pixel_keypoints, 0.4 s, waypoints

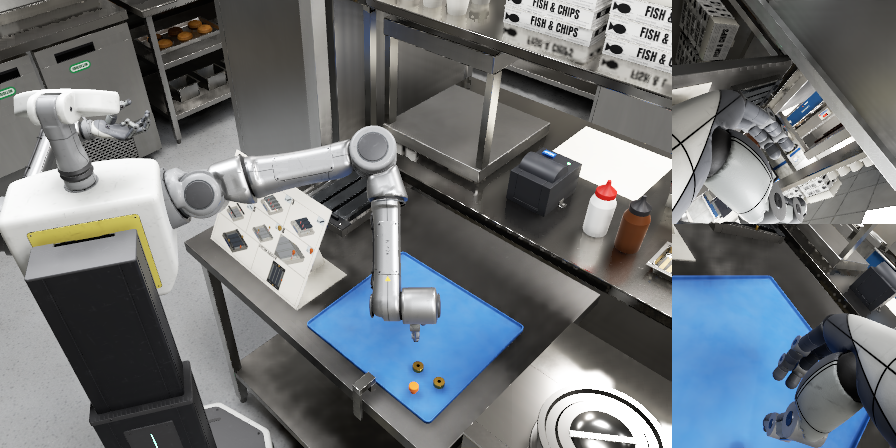R 197 251 1452, 3 76 65, 29 -63 72, 35, tips 14 25 135, 25 76 136, 7 77 135, -11 44 71. L -614 -354 1853, 74 -57 -34, -65 -49 -59, 50, tips 13 -17 134, 26 -84 135, 7 -84 135, -11 -44 71. Base. Camera 2113, -5 -76 -65

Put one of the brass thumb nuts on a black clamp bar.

R604649462598711465602687462t500500500m500499500r500500500 L278364500292318500311338500t500500500i500499500m500499500r500500500 B500500500
